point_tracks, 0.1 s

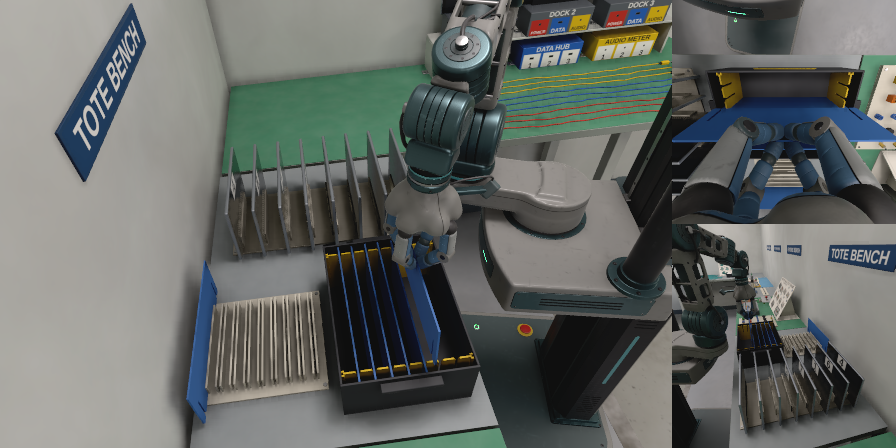R 129 52 754, 1 71 70, -62 55 -55, 5, tips 0 -12 157, 12 0 157, 0 12 157, -12 0 157. Base. Camera 795, -7 -71 -70
0: (423.2, 200.5, 0.670)
1: (418.0, 250.6, 0.761)
2: (410.0, 259.5, 0.747)
3: (0.000, -0.012, 0.157)
4: (0.012, 0.000, 0.157)
5: (0.000, 0.012, 0.157)
6: (-0.012, 0.000, 0.157)
base: (0.000, 0.000, 0.000)

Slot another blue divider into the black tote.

0: (433.4, 200.1, 0.670)
1: (427.5, 250.8, 0.760)
2: (421.1, 258.1, 0.749)
3: (0.000, -0.003, 0.152)
4: (-0.001, 0.000, 0.149)
5: (0.000, -0.004, 0.149)
6: (0.002, 0.000, 0.149)
